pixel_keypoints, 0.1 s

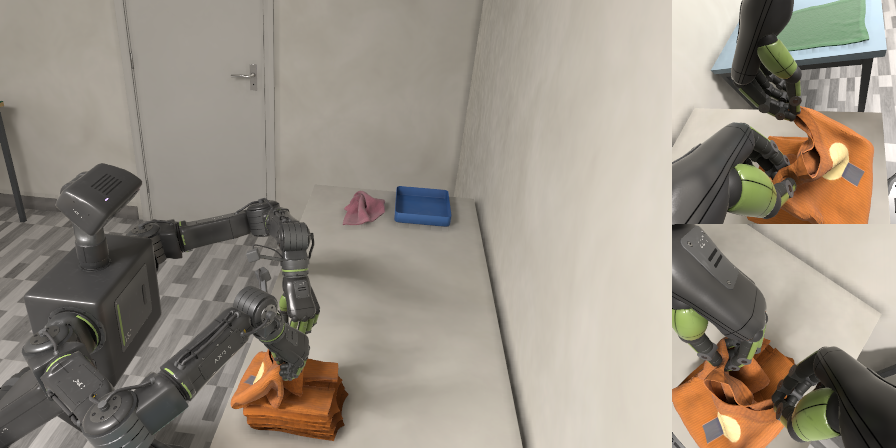R -119 291 1218, -35 66 66, 93 20 30, 0, tips 16 48 121, 21 56 124, 4 57 125, -12 53 121, -28 55 109. L -115 249 1305, -29 81 51, -47 -59 66, 0, tips 16 -45 122, 20 -58 125, 4 -55 124, -12 -52 121, -28 -54 110. Base. Camera 1827, 4 -88 -47

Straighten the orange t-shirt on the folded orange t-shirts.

R465658502442701502451704502t501509496i499492497m500496499r500500500l500500500 L467602504450655503455665504t501488495i500510496m500504498r500499500l500500500
